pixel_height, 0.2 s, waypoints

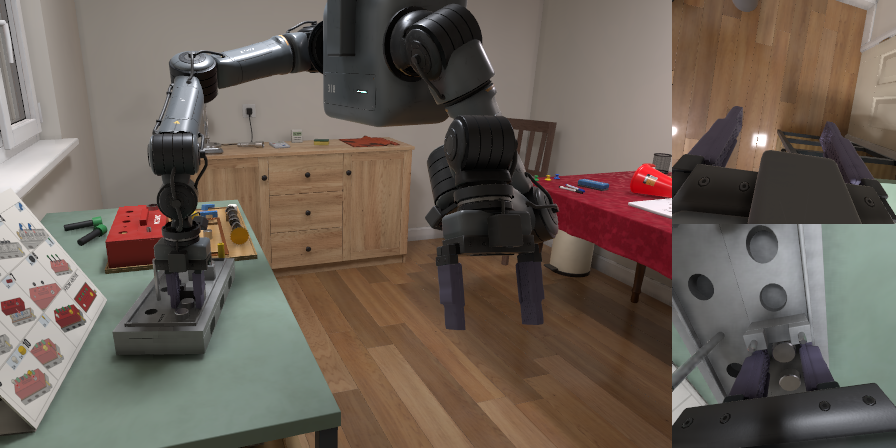R -288 448 903, 0 100 0, 100 0 3, 36. L 187 284 533, 5 90 -44, -95 -9 -29, 94. Base. Camera 511, 0 31 95, 100 -1 0

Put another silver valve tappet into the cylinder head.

R186299064500499499500 L493316227501499501500 B500501500
